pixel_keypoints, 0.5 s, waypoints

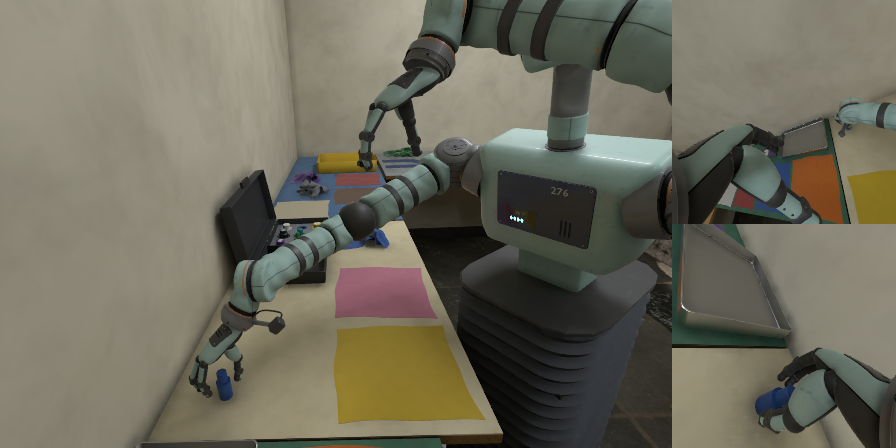R -211 295 651, 4 93 38, -83 24 -50, 42, tips 13 12 105, 18 66 106, 3 67 105. L 79 -97 492, 5 93 38, 82 -25 51, 81, tips 13 10 103, 18 -89 104, 3 -90 105. Base. Camera 548, -4 -93 -38

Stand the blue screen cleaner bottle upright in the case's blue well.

R376656503405722504370747500t500500500i500500500 L556256500 B500500500
